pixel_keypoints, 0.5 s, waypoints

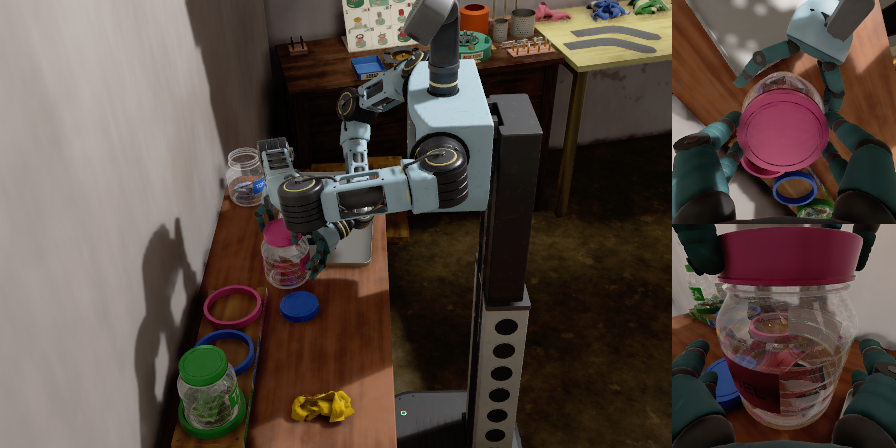R -112 85 1909, -81 50 -31, -55 -47 69, 112, tips 19 -81 121, 19 81 121, -19 81 122, -19 -81 121. L -131 14 1848, 6 81 59, 83 29 -48, 82, tips 19 48 131, 19 -50 131, -19 -51 131, -19 49 132. Base. Camera 1272, -6 -81 -59

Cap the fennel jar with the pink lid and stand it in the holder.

R510492521484542524461504525t500499500i500500500m500500500r500500500 L430443486451510490421498482t499465495i503556486m503555487r503447487 B500500500
